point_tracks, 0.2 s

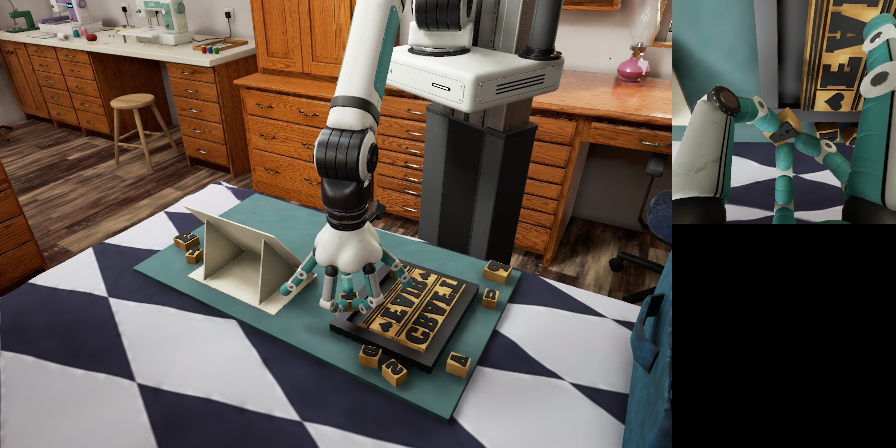R 21 124 745, 3 86 51, 7 51 -86, 22, tips 0 -19 132, 99 -32 140, 11 16 133, -11 16 133, -102 -33 138. Base. Camera 567, -4 -86 -52
0: (346.7, 237.1, 0.684)
1: (347.0, 291.7, 0.763)
2: (349.5, 308.8, 0.727)
3: (0.000, -0.019, 0.132)
4: (0.099, -0.032, 0.140)
5: (0.011, 0.016, 0.133)
6: (-0.011, 0.016, 0.133)
7: (-0.102, -0.033, 0.138)
base: (0.000, 0.000, 0.000)

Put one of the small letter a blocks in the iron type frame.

0: (355.6, 229.8, 0.700)
1: (352.6, 287.4, 0.772)
2: (360.6, 296.5, 0.752)
3: (0.000, -0.016, 0.131)
4: (0.100, -0.032, 0.140)
5: (0.010, 0.013, 0.131)
6: (-0.010, 0.014, 0.132)
7: (-0.105, -0.034, 0.135)
